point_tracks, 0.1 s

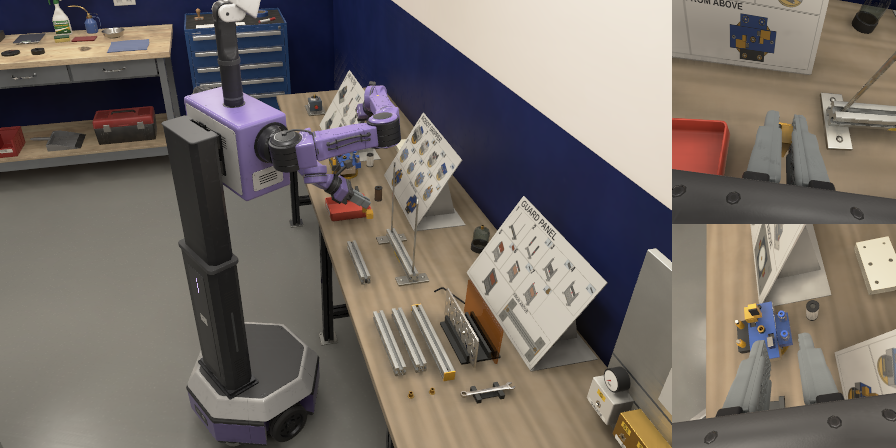R 112 -384 2201, -12 25 96, 98 -12 16, 28. L 102 -75 2019, 82 43 37, 10 53 -84, 12. Base. Camera 1138, -2 -84 -54
0: (370.2, 107.8, 2.085)
1: (358.2, 122.3, 2.197)
2: (370.6, 121.1, 2.204)
10: (336.1, 185.8, 1.975)
11: (365.1, 203.8, 2.005)
12: (363.8, 199.2, 2.032)
base: (0.000, 0.000, 0.000)

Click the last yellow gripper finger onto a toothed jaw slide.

0: (370.2, 107.0, 2.085)
1: (358.2, 121.6, 2.196)
2: (370.6, 120.4, 2.204)
10: (330.1, 169.2, 2.023)
11: (358.3, 186.1, 2.061)
12: (357.5, 183.4, 2.077)
